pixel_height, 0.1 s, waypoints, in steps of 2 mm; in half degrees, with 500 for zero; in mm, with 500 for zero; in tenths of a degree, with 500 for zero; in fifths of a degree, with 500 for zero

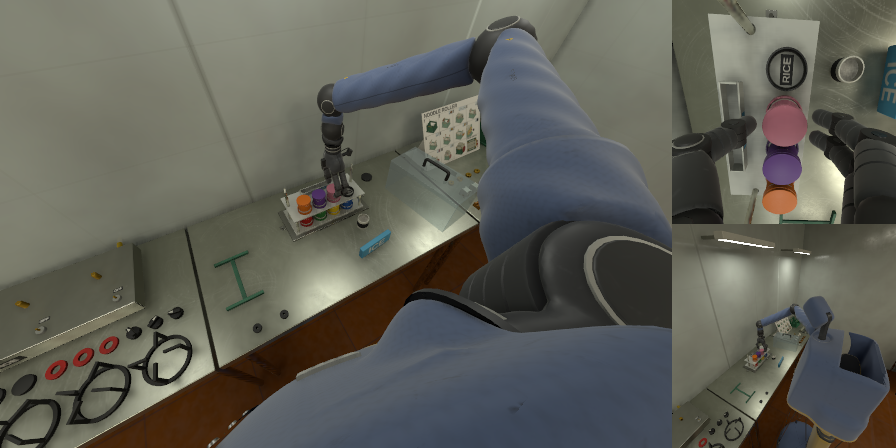R -11 708 747, 0 100 -1, 48 -1 -88, 69, tips 0 -47 176, 15 45 178, -15 45 178. Base. Head -30 52. Camera 883, 0 79 61, 100 0 0

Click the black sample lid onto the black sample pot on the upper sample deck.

R333183093500500500502t500499500i500501500m500502500 B500500500 E505498
